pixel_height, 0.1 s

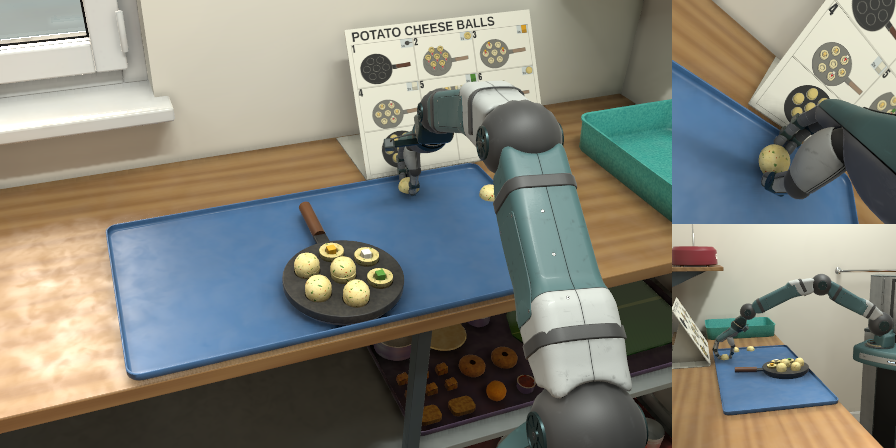R 151 748 1227, 0 100 0, -14 0 99, 35, tips 15 22 124, 24 71 125, 6 72 125. Base. Camera 775, 0 57 82, 100 -1 0

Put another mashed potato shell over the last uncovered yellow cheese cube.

R409174043500500500485t501507499i500497499m500498499 B500500500
